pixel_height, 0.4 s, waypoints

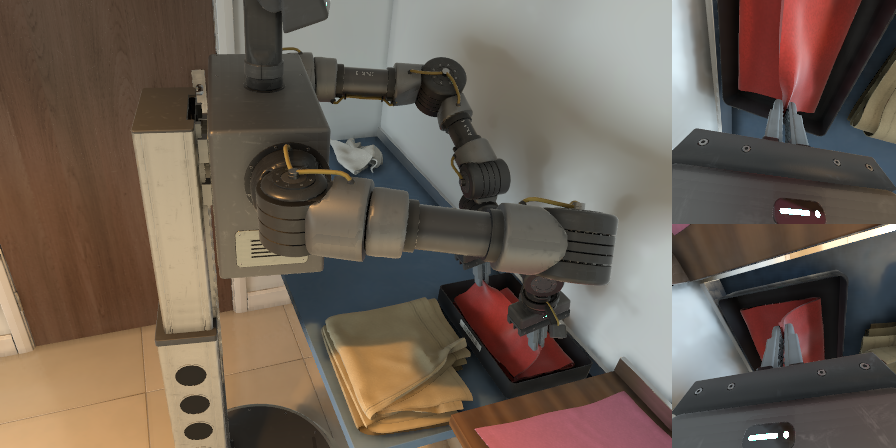R 457 826 825, 22 97 8, -92 24 -32, 4. L 388 827 1025, 23 97 8, -92 24 -31, 6. Base. Camera 924, 3 56 83, 100 -5 0

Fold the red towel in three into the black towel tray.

R538343090499500501496 L483280090499500501501 B500500500
